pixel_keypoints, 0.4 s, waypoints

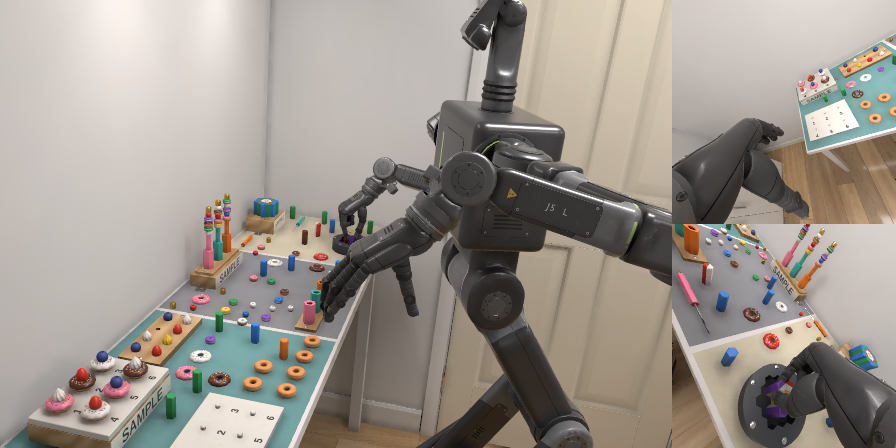R 46 35 1862, -5 94 33, -96 5 -29, 4, tips 16 32 125, 16 59 126, 7 45 63, -10 43 56, -22 42 51. L 48 115 852, -7 94 33, 99 4 9, 96, tips 15 12 123, 21 -106 124, 4 -106 125, -13 -107 122, -28 -104 102. Base. Camera 1503, 7 -94 -33

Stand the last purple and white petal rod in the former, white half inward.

R516460501516516500511517502t501509498i501491497m500500500r500500500l500500500 L542501500575624500492621500 B500500500
